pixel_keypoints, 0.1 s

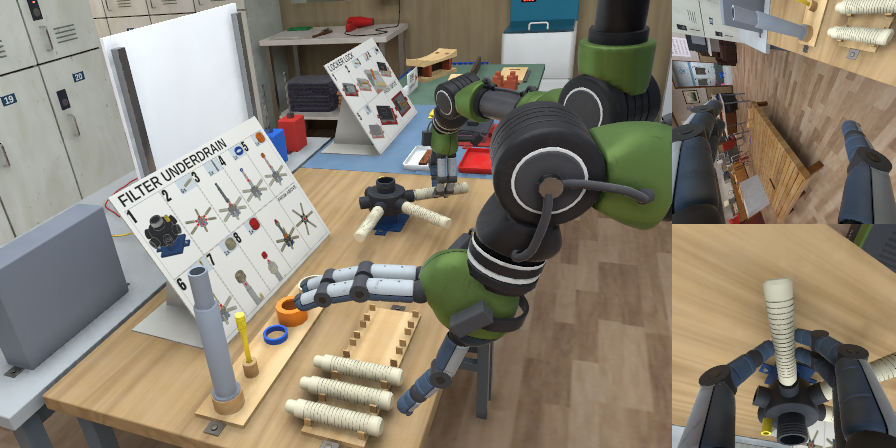R 229 -80 1264, 0 90 45, 15 44 -88, 18, tips 0 -18 145, 12 18 146, -12 18 146. L 26 116 528, -75 49 44, 62 74 24, 126, tips 0 75 145, 12 -74 147, -12 -74 147. Base. Camera 590, -10 -89 -45

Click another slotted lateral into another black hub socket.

R601369499595443494599449504t500521491i500479491m500481492 L637601500i500500500m500500500 B500500500
